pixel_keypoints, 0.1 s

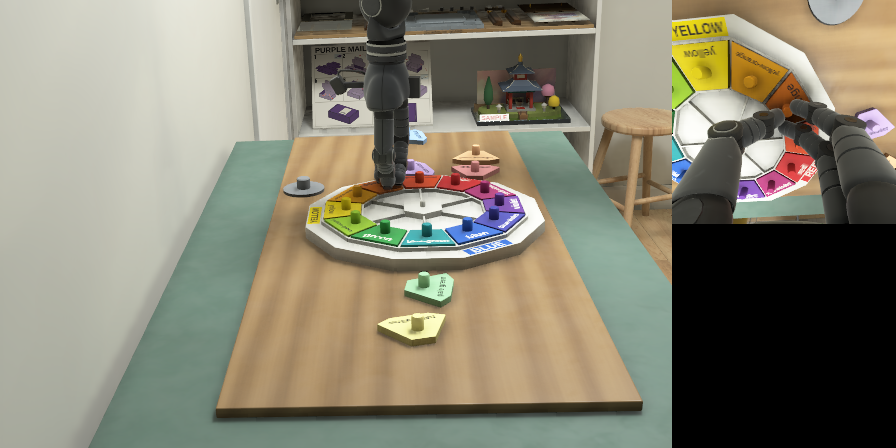R 82 -78 1435, 4 93 36, 18 -36 91, 0, tips 0 -10 176, 15 17 178, -15 3 175. Base. Camera 510, -4 -93 -36

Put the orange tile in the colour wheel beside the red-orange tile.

R550310500t500499500i500501500m500501500 B500500500
